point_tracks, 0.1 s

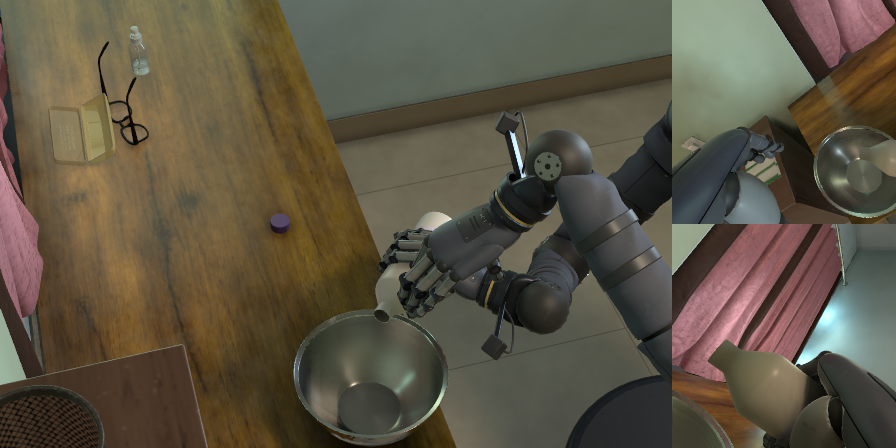R 83 76 1628, -73 17 66, -50 -79 -35, 29, tips 15 19 123, 20 66 124, 4 60 124, -13 64 121, -28 85 110. L 142 73 1370, 1 67 74, 96 -20 17, 96, tips 15 12 123, 21 -106 124, 4 -106 125, -13 -107 122, -28 -104 102. Camera 1419, -1 -67 -74
0: (458.8, 262.7, 1.548)
1: (400.5, 287.9, 1.636)
2: (384.2, 262.0, 1.619)
3: (0.015, 0.019, 0.123)
4: (0.020, 0.066, 0.124)
5: (0.004, 0.060, 0.124)
6: (-0.013, 0.064, 0.121)
7: (-0.028, 0.085, 0.110)
10: (458.7, 216.8, 1.281)
11: (495.8, 273.0, 1.380)
12: (406.1, 293.1, 1.360)
13: (0.015, 0.012, 0.123)
14: (0.021, -0.106, 0.124)
15: (0.004, -0.106, 0.125)
16: (-0.013, -0.107, 0.122)
17: (-0.028, -0.104, 0.102)

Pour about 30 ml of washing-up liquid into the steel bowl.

0: (458.5, 262.1, 1.544)
1: (398.3, 282.1, 1.631)
2: (386.8, 264.5, 1.619)
3: (0.017, 0.051, 0.115)
4: (0.020, 0.047, 0.119)
5: (0.004, 0.051, 0.121)
6: (-0.012, 0.059, 0.119)
7: (-0.027, 0.086, 0.110)
10: (459.2, 216.5, 1.281)
11: (496.2, 272.8, 1.380)
12: (406.5, 292.8, 1.359)
